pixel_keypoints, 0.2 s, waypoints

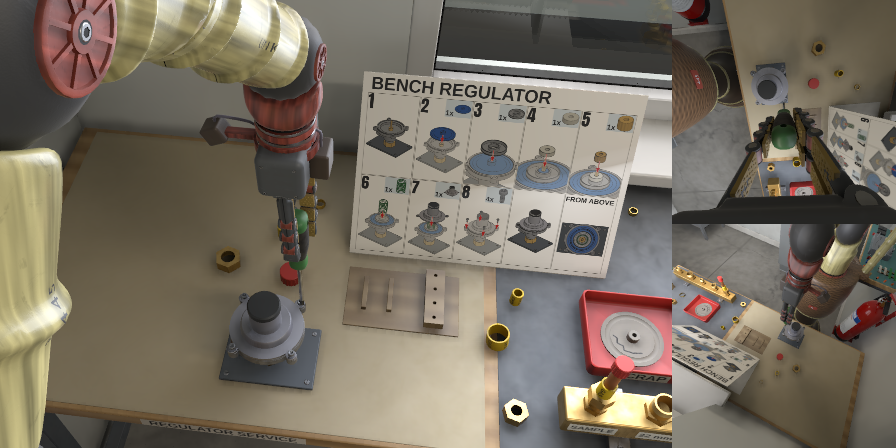R -51 14 864, 0 62 79, 17 -78 61, 30. Camera 950, 1 -61 -79

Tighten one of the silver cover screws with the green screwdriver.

R453417501446528509468499495
